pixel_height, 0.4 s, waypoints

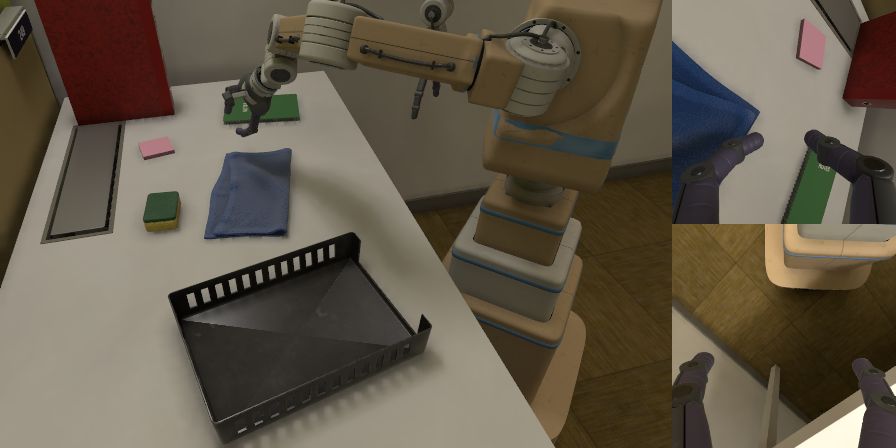R 239 599 1232, 0 100 0, -50 0 -87, 126, tips 0 -74 146, 0 74 147. L -236 563 1065, -54 74 39, -49 -66 58, 38, tips 0 27 146, 0 -27 146. Camera 672, 0 64 77, 100 0 0

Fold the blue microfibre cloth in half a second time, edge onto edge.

R425101073500500500500i500500500 L229141104460522477501t500500500i500500500
